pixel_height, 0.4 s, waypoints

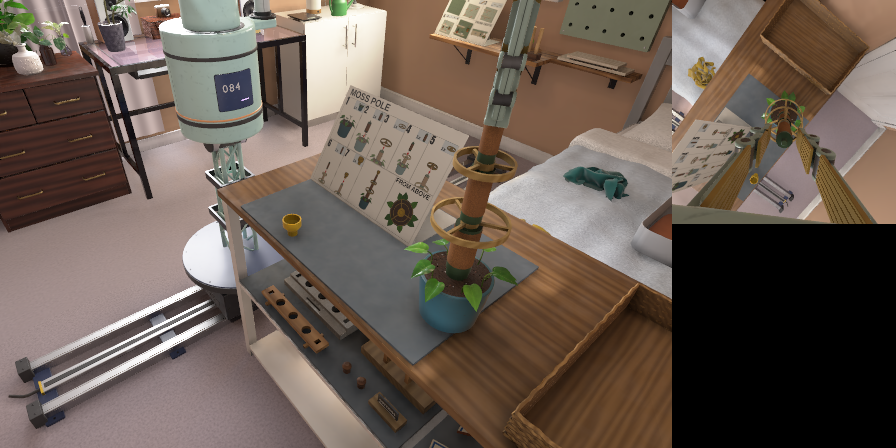R 249 233 621, 0 100 0, -36 0 -93, 50. Camera 698, 1 60 80, 100 -2 0

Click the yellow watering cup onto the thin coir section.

R492056526500501500503
